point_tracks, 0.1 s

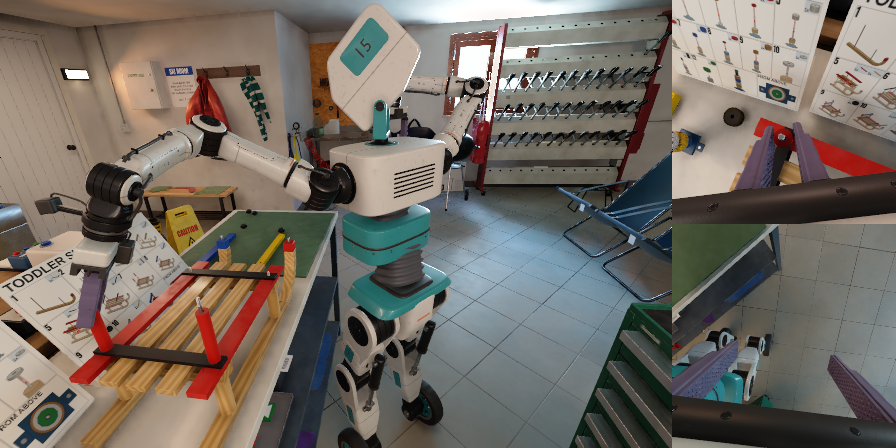R 235 -322 1299, 4 92 40, 81 -27 53, 128. L -457 168 567, -36 90 24, -35 -36 86, 26. Base. Camera 602, -4 -92 -40
0: (391.3, 117.5, 1.251)
1: (377.6, 149.7, 1.260)
2: (402.4, 144.9, 1.338)
10: (99.6, 256.8, 0.538)
11: (92.6, 306.1, 0.587)
12: (83.8, 321.6, 0.546)
base: (0.000, 0.000, 0.000)

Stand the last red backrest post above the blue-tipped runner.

10: (99.6, 256.7, 0.538)
11: (93.5, 304.6, 0.591)
12: (82.8, 323.3, 0.542)
